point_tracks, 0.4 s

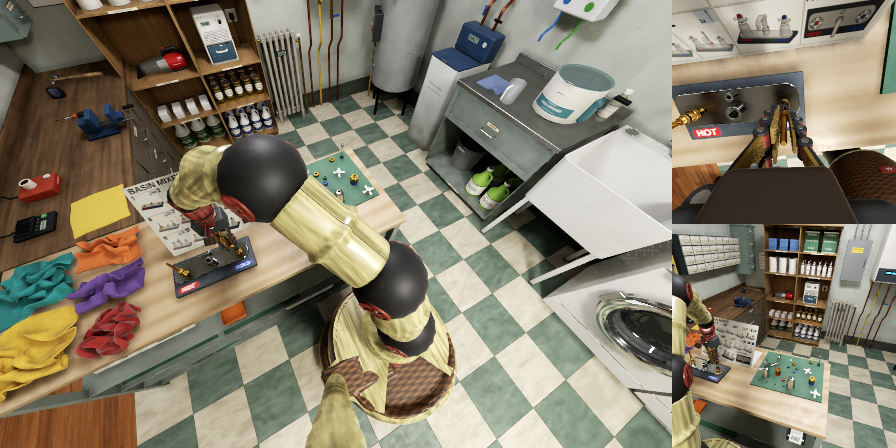R -386 68 817, 0 51 86, 93 -32 19, 13. Base. Camera 860, 0 -50 -86
0: (213.9, 225.4, 0.713)
1: (224.5, 243.3, 0.814)
2: (233.7, 240.3, 0.820)
base: (0.000, 0.000, 0.000)

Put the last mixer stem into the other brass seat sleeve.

0: (216.9, 228.6, 0.731)
1: (227.7, 245.5, 0.832)
2: (235.3, 242.9, 0.837)
